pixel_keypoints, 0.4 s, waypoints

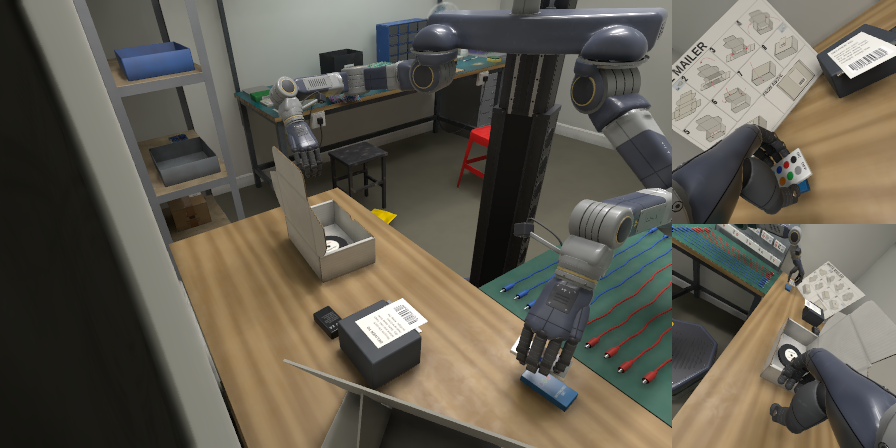R -65 -165 1169, 15 81 56, 37 48 -80, 28, tips 15 25 124, 21 69 126, 4 68 125, -13 69 121, -28 71 109. L 339 217 673, 7 84 54, 70 -43 58, 39, tips 16 -19 124, 21 -73 125, 4 -73 125, -12 -73 122, -27 -69 109. Base. Camera 637, -7 -84 -54

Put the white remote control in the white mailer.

R469359500475412500480420500t501499500i500500500m500500499l500499500 L713596484704665480692688491t500486497i500509498m500504499r500503500l500500500 B500500501
